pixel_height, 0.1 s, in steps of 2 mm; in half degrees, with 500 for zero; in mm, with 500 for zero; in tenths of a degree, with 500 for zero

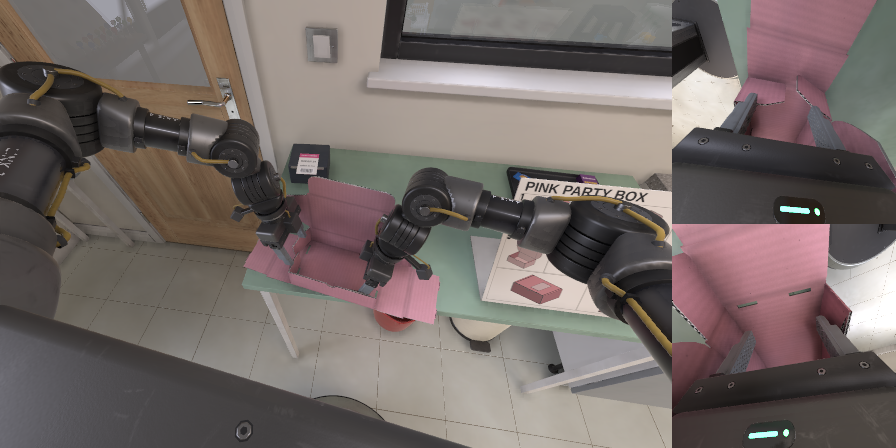R 77 630 327, -23 97 7, -31 0 -95, 85. L -100 600 385, 25 97 -7, 31 -1 95, 72. Base. Camera 1534, 0 80 60, 100 0 0

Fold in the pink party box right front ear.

R363273450500501498509 L294247464499500501499 B500500500
